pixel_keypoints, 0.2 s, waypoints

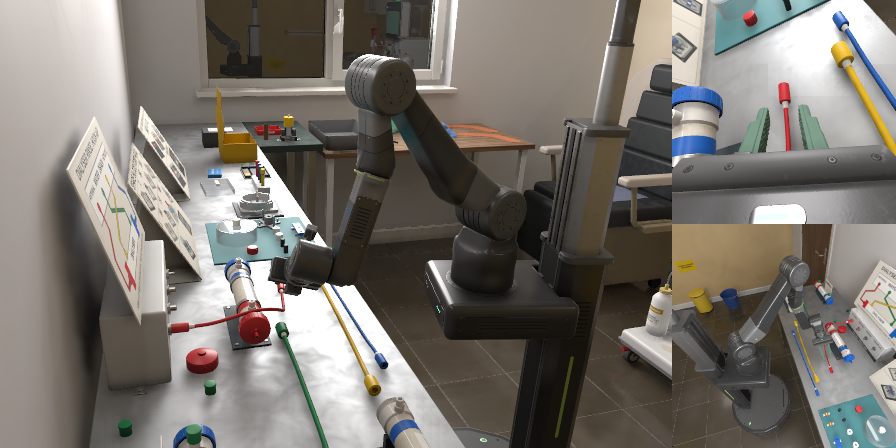R -112 133 1344, -27 27 93, 95 22 22, 33. Base. Camera 663, 3 -93 -36

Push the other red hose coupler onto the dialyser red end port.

R461570509439582508461588508
